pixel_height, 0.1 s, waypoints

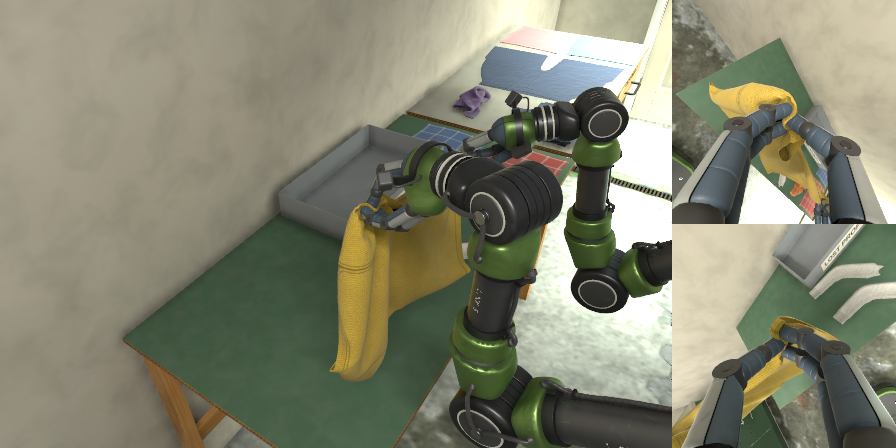R 233 536 859, -57 71 42, 82 50 28, 0, tips 0 -8 145, 12 4 146, -12 3 147. L 36 449 591, -57 71 42, -13 -58 81, 0, tips 0 11 144, 12 0 146, -12 -1 145. Base. Camera 1004, -3 62 78, 100 4 0

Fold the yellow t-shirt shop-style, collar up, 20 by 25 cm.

R468158468t500529481i500478488m500476486 L373210555t500473484i500522487m500520488 B500500500
